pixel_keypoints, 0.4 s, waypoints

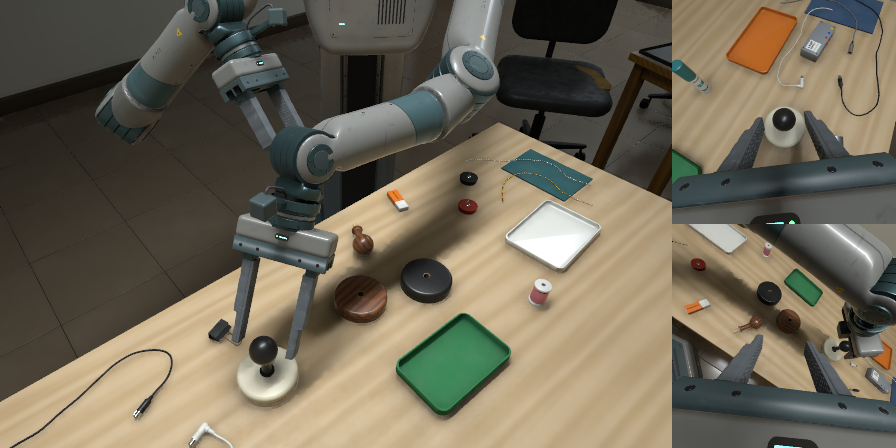R -67 -110 777, 46 87 17, -41 38 -83, 70. L -97 160 658, -22 96 16, -95 -24 18, 68. Camera 647, 0 -74 -67

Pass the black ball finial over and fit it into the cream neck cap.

R423298500 L457460471
